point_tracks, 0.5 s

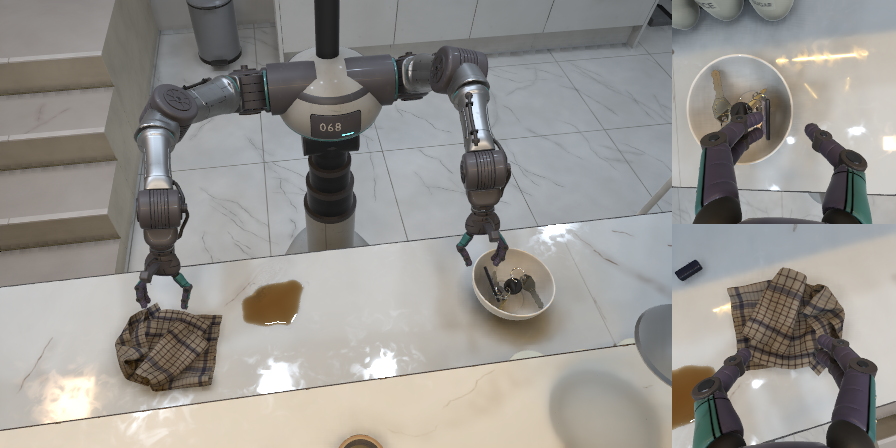R -291 133 867, -9 91 40, -100 -9 -1, 54, tips 0 -33 96, 8 32 97, -8 32 97. L 257 63 897, 13 87 48, -99 10 9, 34, tips 0 23 96, 8 -22 96, -8 -22 96. Camera 863, 0 -62 -78
0: (160.3, 237.7, 0.819)
1: (185.5, 303.2, 0.867)
2: (142.0, 299.3, 0.866)
3: (0.000, -0.033, 0.096)
4: (0.008, 0.032, 0.097)
5: (-0.008, 0.032, 0.097)
10: (481.7, 198.1, 0.839)
11: (465.7, 260.3, 0.899)
12: (496.6, 257.5, 0.894)
13: (0.000, 0.023, 0.096)
14: (0.008, -0.022, 0.096)
15: (-0.008, -0.022, 0.096)

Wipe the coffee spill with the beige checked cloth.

0: (160.2, 237.9, 0.819)
1: (185.5, 303.4, 0.867)
2: (141.9, 299.4, 0.866)
3: (0.000, -0.034, 0.097)
10: (505.6, 162.9, 0.842)
11: (473.6, 227.1, 0.888)
12: (505.1, 233.0, 0.879)
13: (0.000, 0.022, 0.096)
